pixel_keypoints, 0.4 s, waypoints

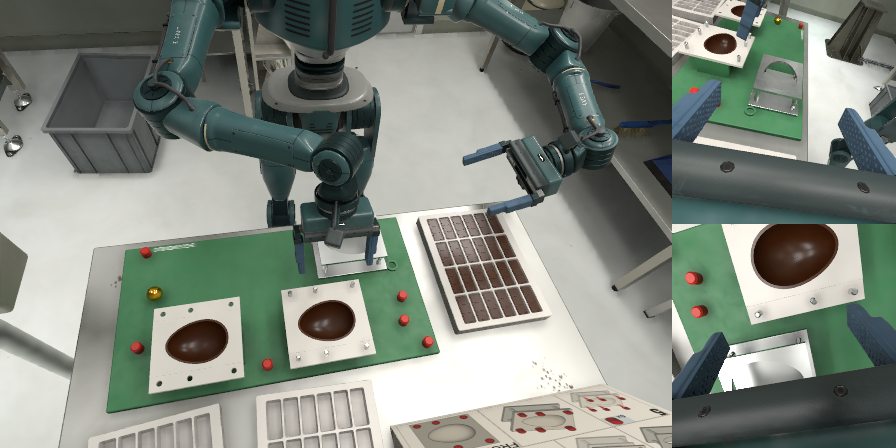R -1 66 691, -2 76 65, -98 11 -15, 110. L 272 -76 732, -95 30 10, -20 -83 52, 110. Base. Camera 759, 6 -55 -83

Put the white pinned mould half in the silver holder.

R497517587525580575468593580 L707409500
